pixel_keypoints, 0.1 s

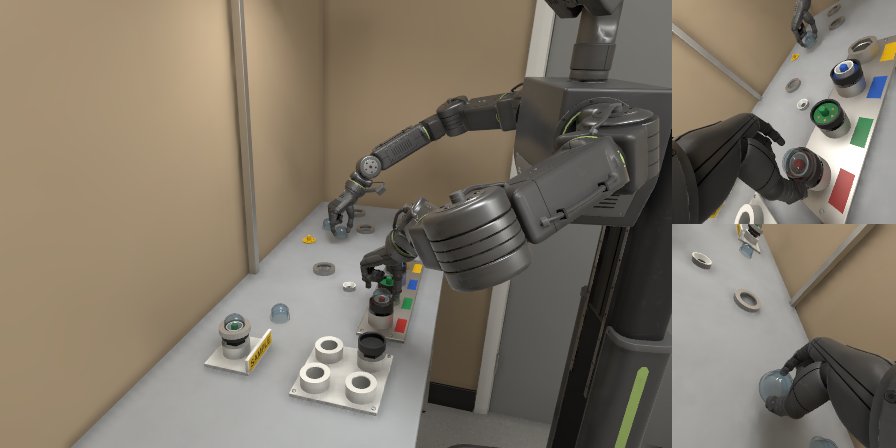R 15 20 1333, -1 93 37, -87 18 -47, 19, tips 13 17 104, 13 61 105, 5 37 58, -8 34 52, -17 33 47. L 92 132 921, -1 93 36, 70 26 -66, 38, tips 12 -4 104, 12 -74 106, 5 -36 60, -8 -34 51, -19 -34 46. Base. Camera 547, 1 -93 -37

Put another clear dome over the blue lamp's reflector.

R514444456517504456509506460t501515497i502484496m500500497r500500498l500500498 L547500474556593473532576478t501500500i500500500m500499502r500500502l501501502 B500500500
